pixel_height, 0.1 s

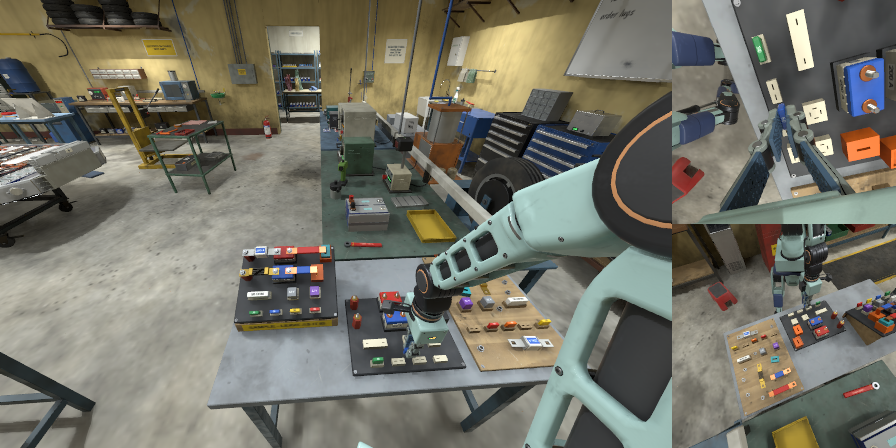R 199 621 286, 1 100 1, -6 -1 100, 8. Base. Camera 691, 0 59 81, 100 0 0

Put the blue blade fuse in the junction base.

R402352063500500501492
